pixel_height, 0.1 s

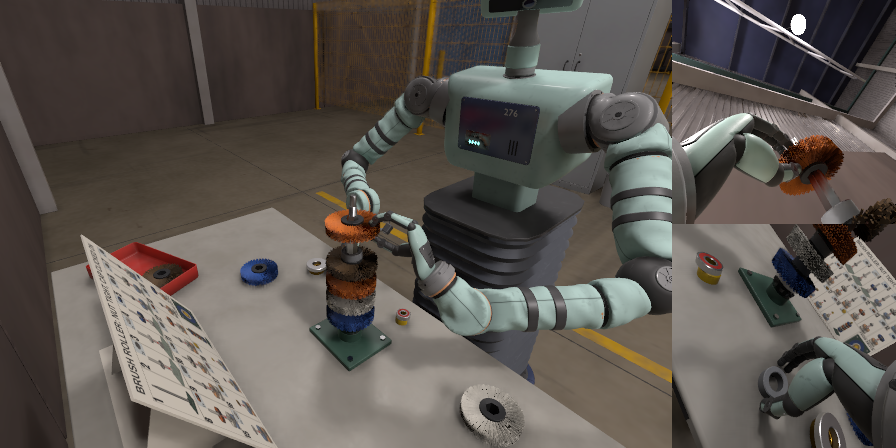R 31 568 771, 0 100 0, -53 0 -85, 47, tips 12 9 104, 20 69 105, 5 69 105. L 71 303 556, -86 0 51, 0 100 0, 17, tips 12 -23 104, 20 -53 105, 6 -54 105. Base. Camera 585, 0 46 89, 100 0 0

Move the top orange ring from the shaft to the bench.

R345265058500500500499t500501500i500500500m500499500 L376212315500500500485t503477492i498512496m499511495 B500500500
